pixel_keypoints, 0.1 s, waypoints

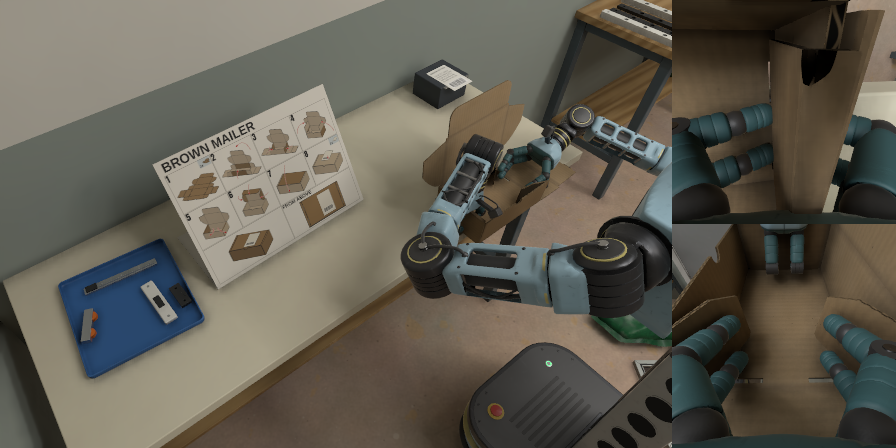R 448 -110 1255, -73 68 -8, -61 -59 53, 68, tips 18 -44 131, 19 41 131, -19 42 132, -19 -42 132. L 285 11 1206, -10 72 69, -78 37 -50, 4, tips 19 7 108, 19 -13 107, -19 -14 108, -19 6 108. Base. Camera 1720, -2 -66 -75

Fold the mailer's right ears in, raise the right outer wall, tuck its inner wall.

R718379509700441506670411509t500498500i500505500m500504500r500498500 L631450503614509504619504501t500495495i500509494m500509493r500492494 B500500500
